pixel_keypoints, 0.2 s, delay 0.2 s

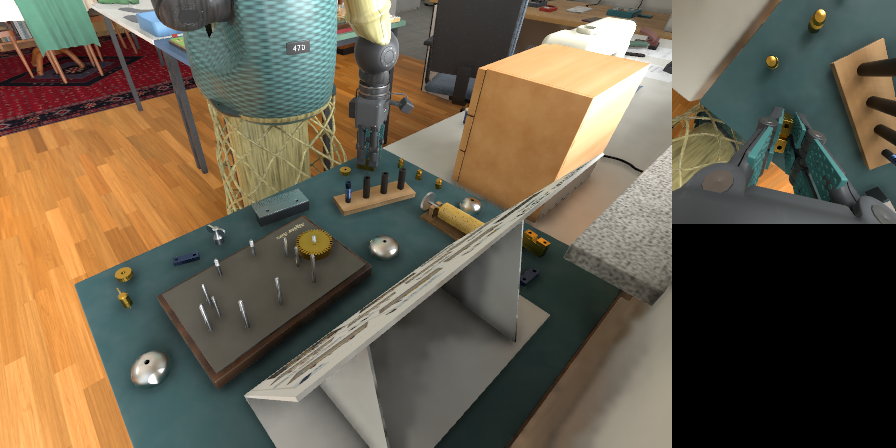R 78 -160 848, 0 76 65, -36 61 -71, 14. Base. Camera 470, -1 -76 -65

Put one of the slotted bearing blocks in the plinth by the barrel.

R535316491534388488531396494 B500500500
